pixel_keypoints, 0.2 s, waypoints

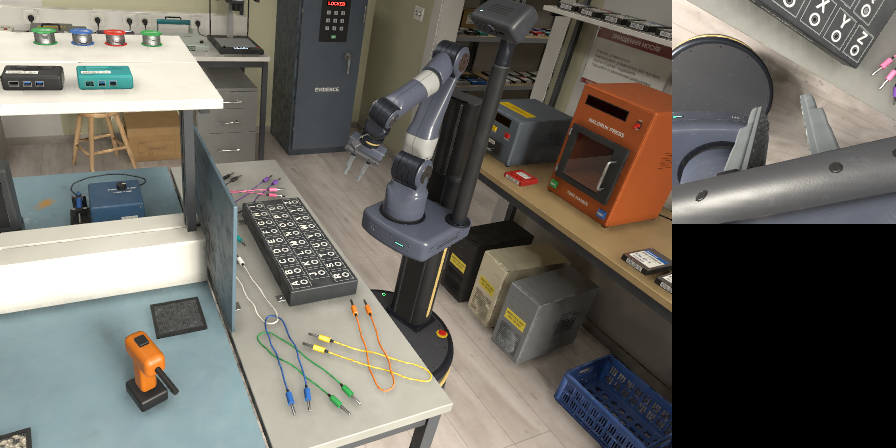R 53 -155 1601, -37 70 61, -87 -50 4, 32. Base. Camera 924, 12 -85 -52

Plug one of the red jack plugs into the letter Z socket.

R515376507507426512493413511
